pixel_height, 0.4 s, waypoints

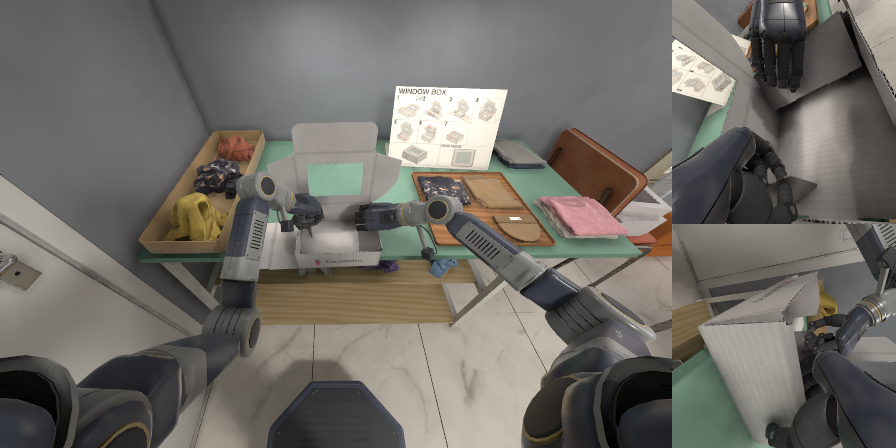R 105 532 468, -14 75 64, -98 -3 -17, 33, tips 15 25 125, 21 80 125, 3 66 126, -13 68 121, -28 70 109. L -81 540 466, -5 99 12, -88 1 -47, 0, tips 18 -37 106, 20 -50 107, 6 -45 62, -10 -43 56, -22 -42 51. Base. Head 0 49. Camera 585, 0 75 66, 100 0 0

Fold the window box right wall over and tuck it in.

R369225040500499501490t500511499i500498500m501497499r500496500l500496500 L309226038499500500501t501486492i503515488m500500501r500501500l500500500 B500500500
